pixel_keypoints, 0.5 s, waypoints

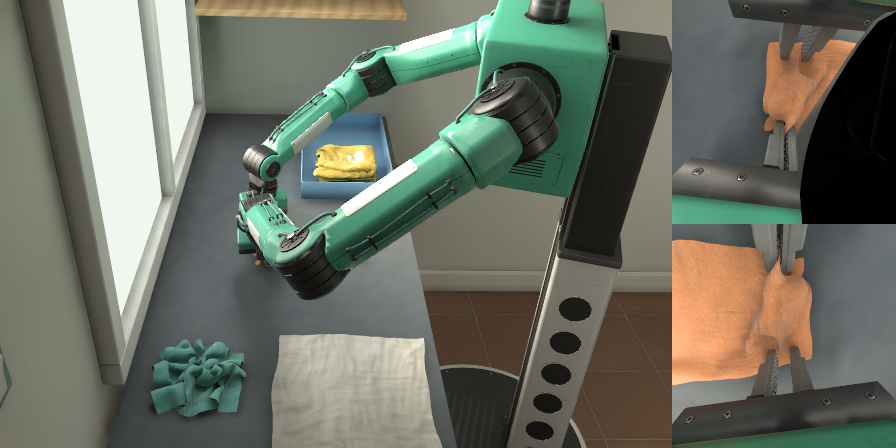R -181 30 1728, -4 83 55, -97 10 -23, 16. L -169 85 1641, -3 53 85, 99 -7 8, 2. Base. Camera 1782, 3 -83 -55

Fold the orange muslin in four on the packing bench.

R427458501434518501423519502 L426513500431552500425552500 B500500500
